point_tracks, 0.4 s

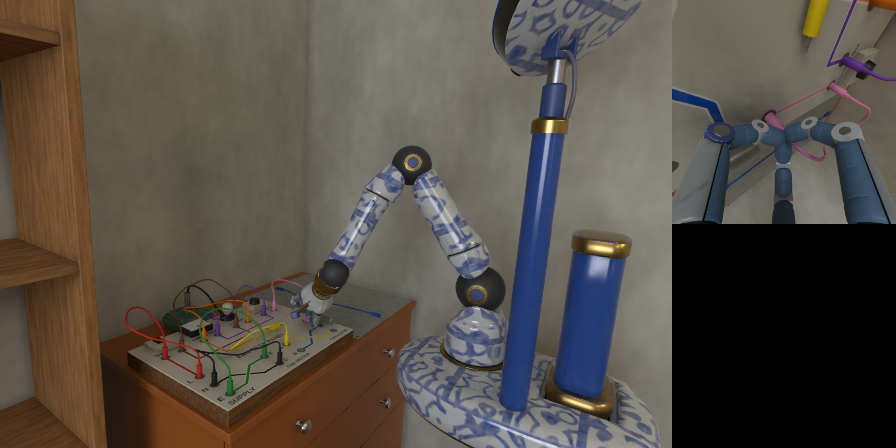R -88 262 1170, -34 56 76, -27 -83 49, 1, tips 0 -7 129, 8 4 133, -8 4 133. Base. Camera 1439, 4 -98 -18
0: (317.7, 294.0, 1.079)
1: (306.3, 314.2, 1.165)
2: (304.7, 307.7, 1.175)
3: (0.000, -0.007, 0.129)
4: (0.008, 0.004, 0.133)
5: (-0.008, 0.004, 0.133)
base: (0.000, 0.000, 0.000)

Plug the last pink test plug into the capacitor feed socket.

0: (318.6, 291.5, 1.074)
1: (307.8, 314.5, 1.156)
2: (305.0, 303.4, 1.173)
3: (0.000, -0.017, 0.133)
4: (0.014, 0.008, 0.133)
5: (-0.014, 0.009, 0.133)
